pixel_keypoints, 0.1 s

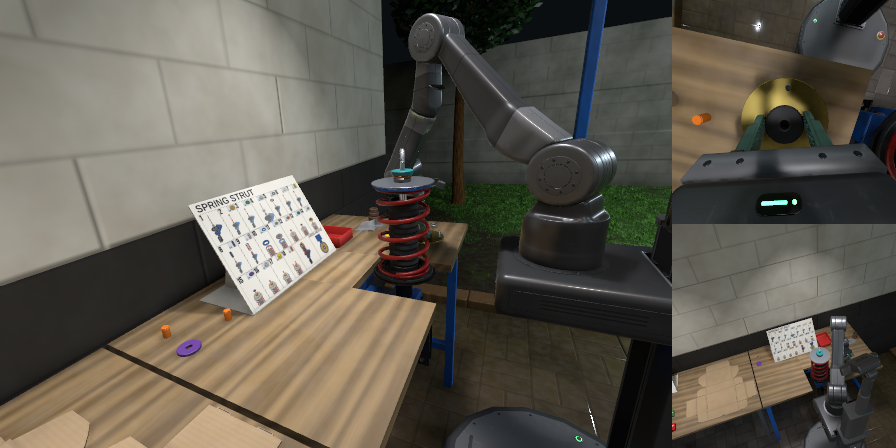R 301 27 1068, 33 92 23, -19 31 -93, 55. Base. Camera 418, -8 -95 -30

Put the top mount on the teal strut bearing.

R579437470588484470590493477 B500500500
